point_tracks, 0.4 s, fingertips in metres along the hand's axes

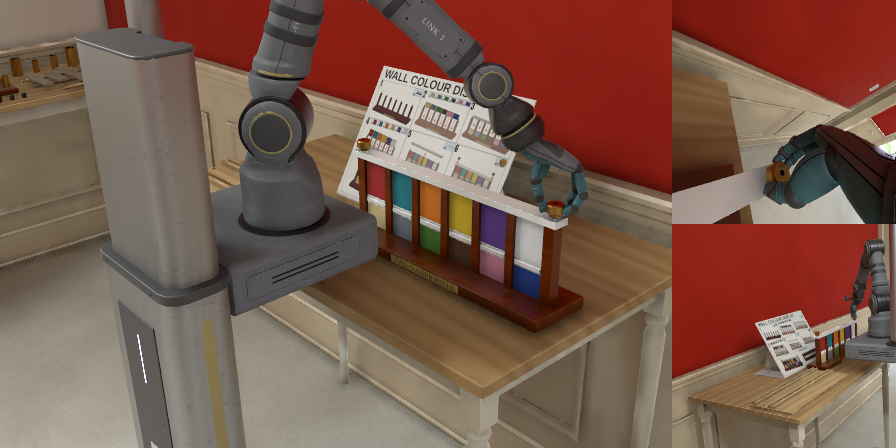R 332 -27 1220, 5 91 42, 96 8 -27, 20, tips 12 22 104, 20 54 105, 6 55 105. Base. Camera 1461, -5 -91 -41
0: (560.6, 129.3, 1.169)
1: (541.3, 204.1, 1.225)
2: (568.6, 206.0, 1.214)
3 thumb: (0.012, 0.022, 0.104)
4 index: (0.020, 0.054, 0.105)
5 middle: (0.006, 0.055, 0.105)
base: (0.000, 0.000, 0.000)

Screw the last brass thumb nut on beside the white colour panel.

0: (561.6, 129.6, 1.169)
1: (548.9, 203.6, 1.227)
2: (562.9, 208.0, 1.209)
3 thumb: (0.015, 0.035, 0.101)
4 index: (0.019, 0.049, 0.104)
5 middle: (0.005, 0.050, 0.104)
